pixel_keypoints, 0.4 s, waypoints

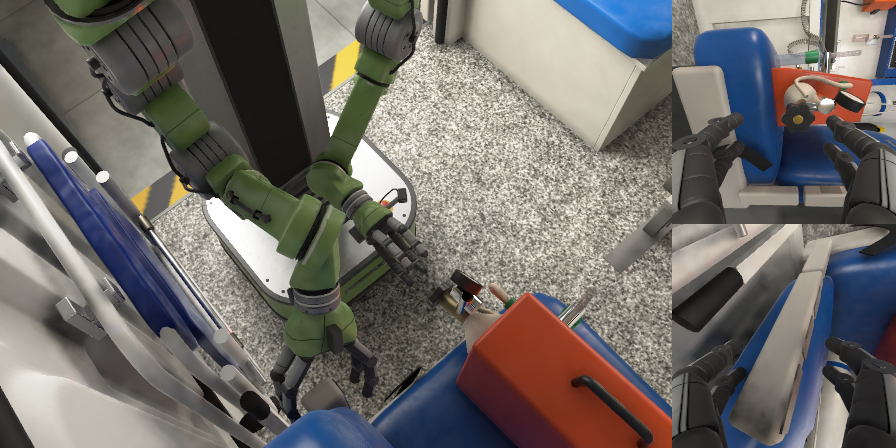R -13 238 927, 7 90 42, 88 -25 40, 93, tips 18 -54 147, 18 54 147, -18 54 147, -18 -54 147. L 147 78 1249, 63 70 -33, -12 -33 -94, 92, tips 18 55 147, 18 -53 147, -18 -56 147, -18 57 147. Camera 1740, -9 -41 -91

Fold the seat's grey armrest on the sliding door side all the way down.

R503627514478759514544709518t500500500i500500500m500500500r500500500 L544469533583532533575553557t500519500i500479499m500482500r500517500
